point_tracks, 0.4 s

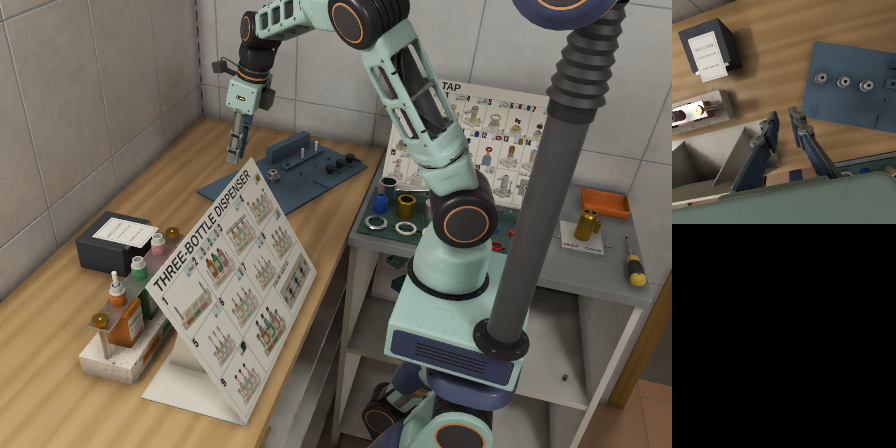R -217 -158 1340, -27 76 59, 25 -53 81, 20. Base. Camera 1722, 7 -82 -57
0: (245.7, 102.4, 1.270)
1: (232.1, 154.8, 1.324)
2: (239.2, 146.7, 1.357)
base: (0.000, 0.000, 0.000)

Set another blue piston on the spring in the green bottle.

0: (271.0, 92.8, 1.369)
1: (256.3, 140.5, 1.428)
2: (264.3, 133.5, 1.459)
